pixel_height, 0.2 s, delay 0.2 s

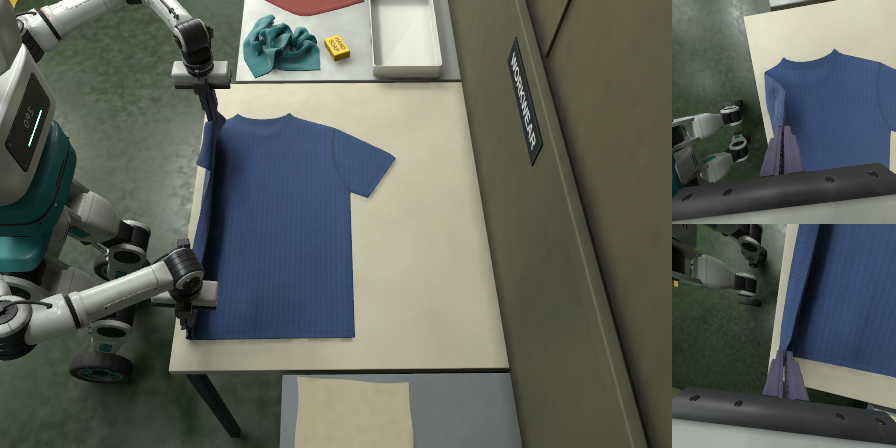R -334 1231 500, -19 98 0, 98 19 1, 4. L -313 1125 1009, 0 100 0, 100 0 1, 3. Base. Camera 1310, 0 85 52, 100 0 0

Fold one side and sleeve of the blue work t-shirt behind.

R192320072499500510496 L229120166500500499497 B500500500
